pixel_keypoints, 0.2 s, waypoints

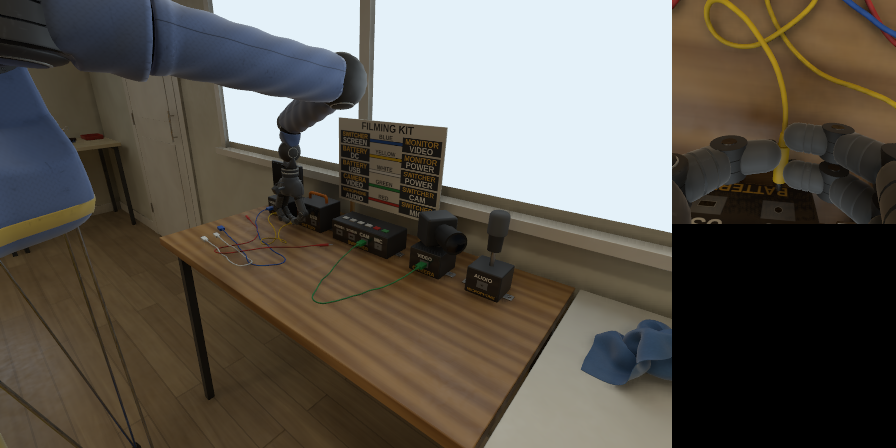R -164 -5 1341, -2 93 37, -76 -25 60, 1, tips 0 -14 159, 15 9 161, -15 10 161. Base. Camera 540, -1 -92 -38

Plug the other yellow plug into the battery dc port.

R454450501456496504454496499t500516489i500487491m500486492 B500500500
